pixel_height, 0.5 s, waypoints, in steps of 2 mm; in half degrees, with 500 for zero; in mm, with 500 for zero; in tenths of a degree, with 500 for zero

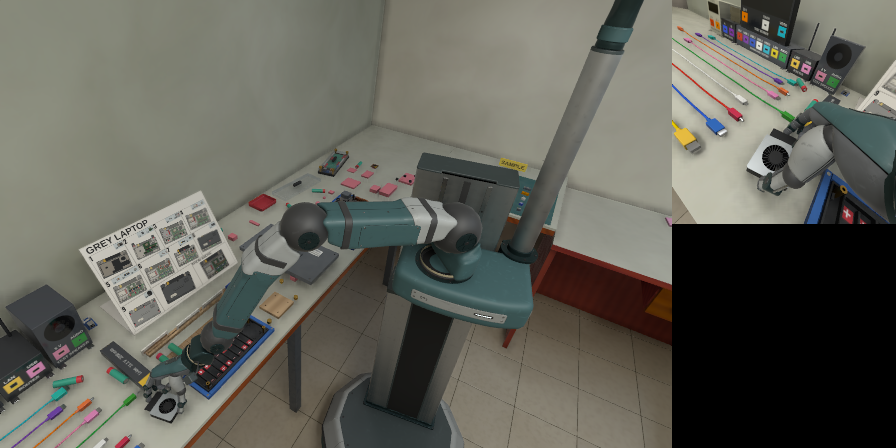R -373 918 493, -12 91 -40, -96 0 28, 51, tips 15 2 124, 15 92 125, 6 44 75. Base. Camera 1737, 3 58 81, 100 -5 0

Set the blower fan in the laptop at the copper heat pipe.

R163402410500500500483t501513500i501487500m500500494
